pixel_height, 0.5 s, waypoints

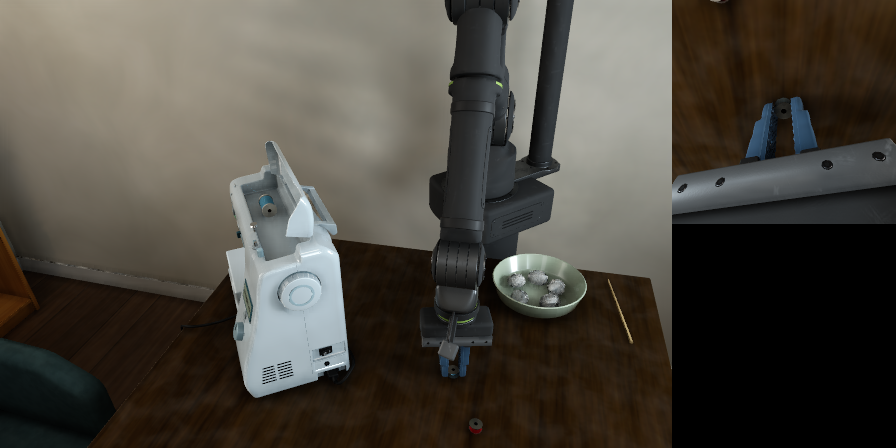R 145 711 644, 0 100 0, -100 0 5, 18. Camera 726, -4 53 85, 100 8 0

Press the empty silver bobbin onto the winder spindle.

R437347085500500500482
